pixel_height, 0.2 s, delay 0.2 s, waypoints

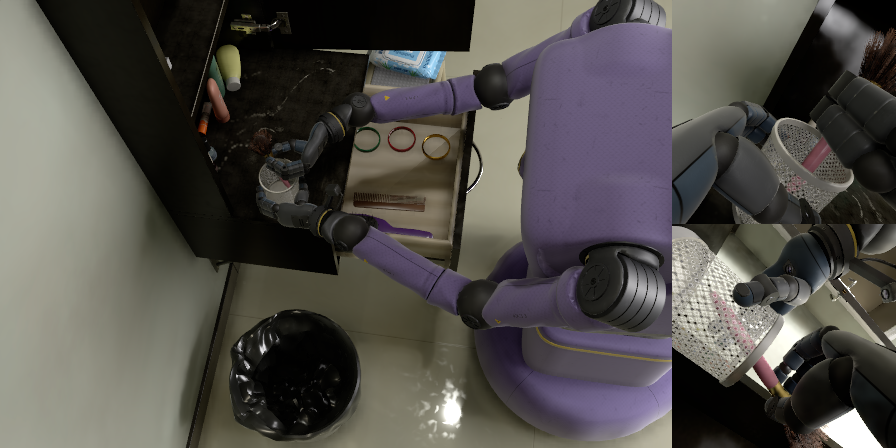R -238 1395 799, -100 -6 -3, 4 -7 -100, 12, tips 17 27 105, 26 55 106, 7 55 106. L -231 1475 771, -30 35 89, 95 0 32, 73, tips 17 4 105, 26 -84 106, 7 -84 106. Camera 1755, -7 91 42, 100 8 0

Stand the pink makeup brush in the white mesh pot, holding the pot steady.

R277164336500500500488t500511497i500493497m500494498 L281187279501500501485t501483501i500513500m500506500
